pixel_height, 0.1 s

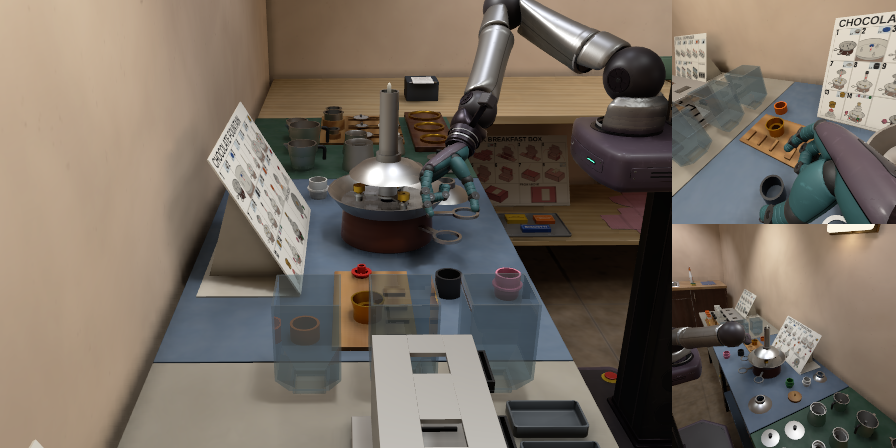R 207 493 1238, 18 71 -68, -97 0 -25, 49, tips 15 3 125, 15 91 125, 6 43 74, -10 40 66, -21 39 59. Base. Camera 642, 0 39 92, 100 1 0

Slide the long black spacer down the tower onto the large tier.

R449240103500499500499t500500500i500500500m500500500r500500499l500501499
